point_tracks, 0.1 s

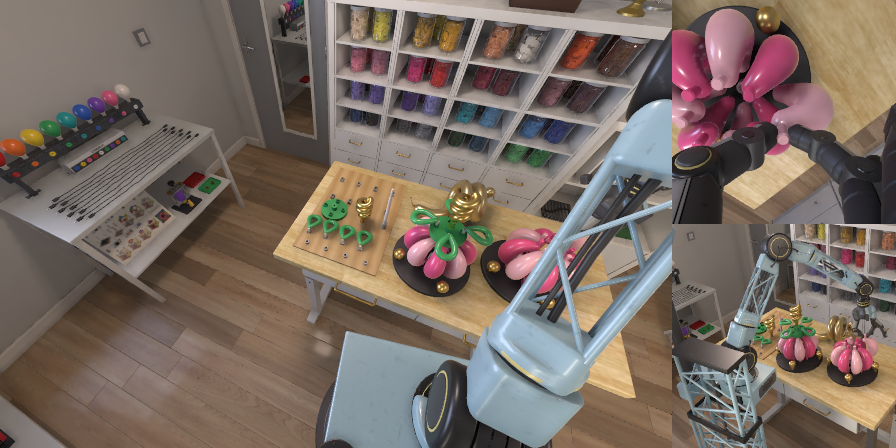R 732 21 758, 8 58 81, 93 -34 15, 6, tips 0 -17 175, 30 103 173, 0 12 177, -30 94 176. Base. Camera 849, 0 -61 -79
0: (613.3, 204.4, 0.661)
1: (577.2, 231.6, 0.756)
2: (583.9, 228.7, 0.760)
3: (0.000, -0.017, 0.175)
4: (0.030, 0.103, 0.173)
5: (0.000, 0.012, 0.177)
6: (-0.030, 0.094, 0.176)
base: (0.000, 0.000, 0.000)

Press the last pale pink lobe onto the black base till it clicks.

0: (612.4, 205.3, 0.661)
1: (577.2, 232.0, 0.757)
2: (582.4, 229.7, 0.760)
3: (0.000, 0.000, 0.168)
4: (0.030, 0.109, 0.169)
5: (0.000, -0.014, 0.163)
